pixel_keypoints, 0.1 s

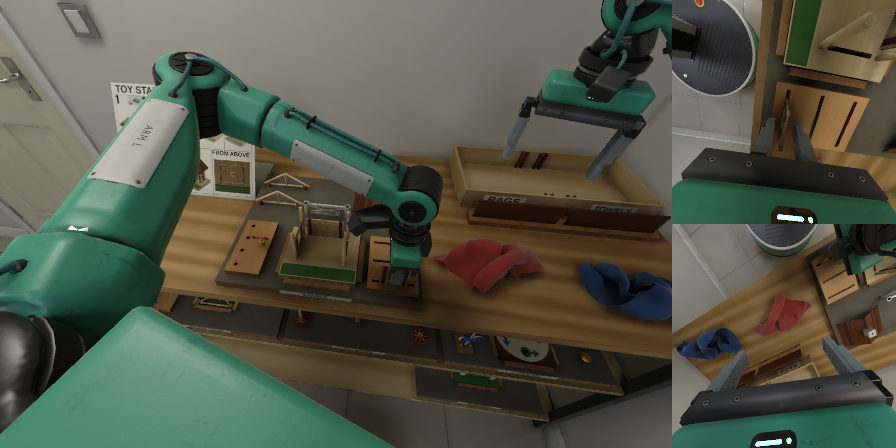R 339 -102 454, 0 68 73, -90 -32 30, 110. L 124 99 590, 0 69 73, 14 -72 68, 26. Camera 574, 0 -69 -72

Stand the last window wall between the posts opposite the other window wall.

R761285500 L569513500559563487559577513
